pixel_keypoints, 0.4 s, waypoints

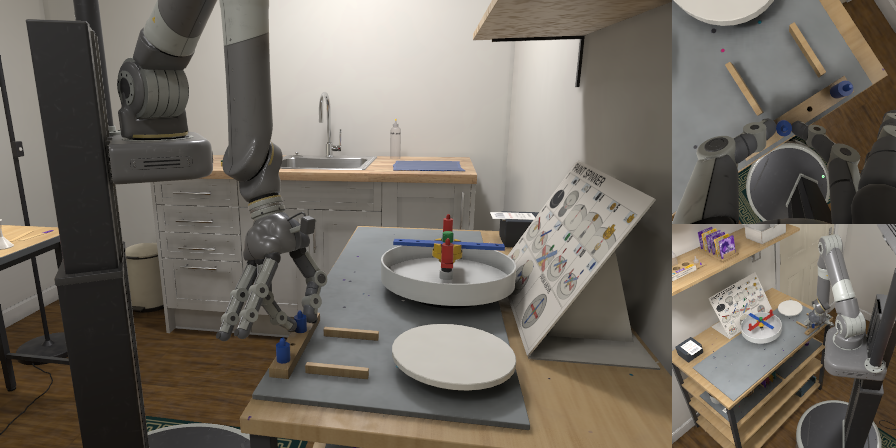R -64 154 853, 29 96 -6, -73 18 -66, 20, tips 0 -23 175, 30 125 157, 0 20 178, -30 125 157. Base. Camera 416, -2 -97 -25

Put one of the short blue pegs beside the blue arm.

R442533500467631493456636507t500509498i500498502m500485495r500497503 B500500500
